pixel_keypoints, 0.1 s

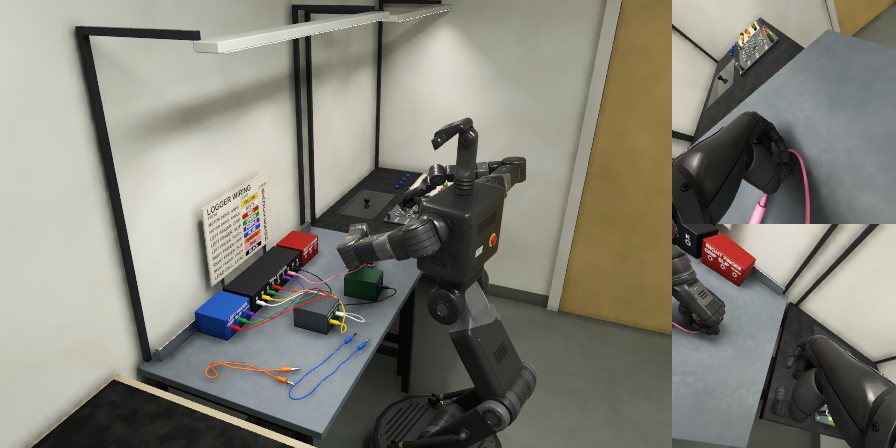R 326 -45 2316, 1 90 43, -83 -23 50, 16, tips 17 25 106, 17 69 107, 6 44 74, -10 40 66, -22 39 60. L 151 169 2287, 1 90 43, -40 40 -83, 0, tips 19 -41 106, 19 -50 107, 7 -45 62, -10 -43 56, -22 -41 51. Base. Camera 1947, -1 -90 -43

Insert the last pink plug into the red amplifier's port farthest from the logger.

R574445500578485499568482502t500500500i500500500m500500501r500500500l500500500 L534520500t502480489i504519489m500500501r500500501l500500500 B500500500
